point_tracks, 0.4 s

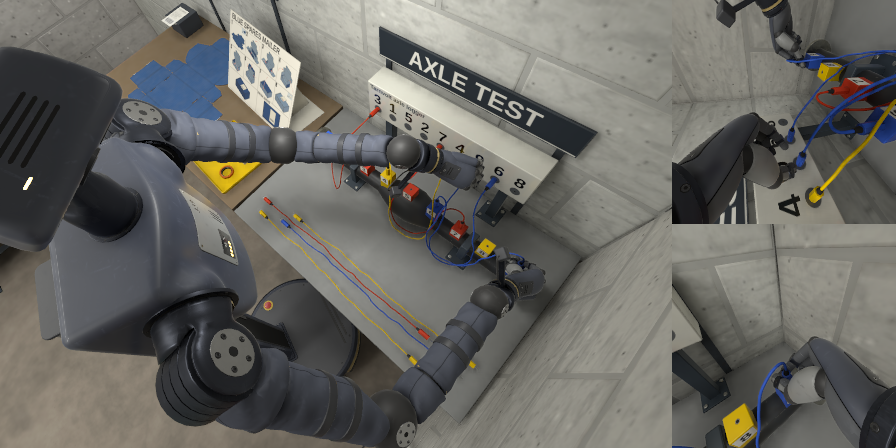R 462 98 867, 21 -29 93, 98 6 -20, 0, tips 24 45 121, 17 53 125, 6 45 62, -10 43 56, -22 42 51. L 335 -130 859, 61 -24 75, -70 -60 38, 12, tips 15 -28 124, 16 -66 126, 6 -43 74, -10 -40 66, -22 -39 59. Base. Camera 1027, -14 -40 -91
0: (532.2, 283.4, 0.755)
1: (512.3, 261.4, 0.869)
2: (520.8, 262.0, 0.865)
3: (0.024, 0.045, 0.121)
4: (0.017, 0.053, 0.125)
5: (0.006, 0.045, 0.062)
6: (-0.010, 0.043, 0.056)
7: (-0.022, 0.042, 0.051)
10: (450.7, 178.2, 0.768)
11: (462.6, 168.0, 0.865)
12: (473.2, 174.8, 0.852)
13: (0.015, -0.028, 0.124)
14: (0.016, -0.066, 0.126)
15: (0.006, -0.043, 0.074)
16: (-0.010, -0.040, 0.066)
17: (-0.022, -0.039, 0.059)
base: (0.000, 0.000, 0.000)

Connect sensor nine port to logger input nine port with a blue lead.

0: (532.9, 283.6, 0.751)
1: (513.0, 260.9, 0.864)
2: (521.6, 261.5, 0.860)
3: (0.022, 0.035, 0.123)
4: (0.017, 0.061, 0.125)
5: (0.006, 0.044, 0.065)
6: (-0.010, 0.042, 0.058)
7: (-0.021, 0.041, 0.052)
10: (424.9, 189.8, 0.739)
11: (433.2, 175.2, 0.840)
12: (445.0, 180.5, 0.830)
14: (0.016, -0.065, 0.126)
16: (-0.010, -0.040, 0.065)
17: (-0.022, -0.040, 0.059)
base: (0.000, 0.000, -0.001)
